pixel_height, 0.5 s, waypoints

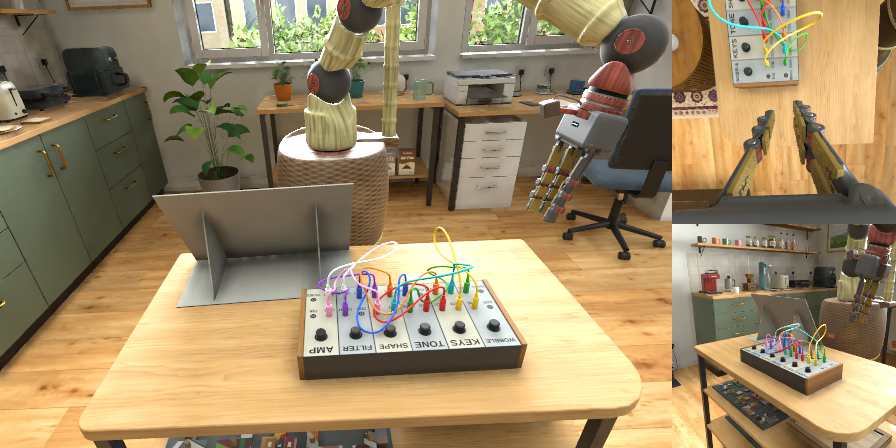R 378 321 631, -25 97 -1, -3 0 100, 28. Base. Camera 576, -2 48 88, 100 4 0

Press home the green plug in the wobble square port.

R552202265501500495500 B500500500
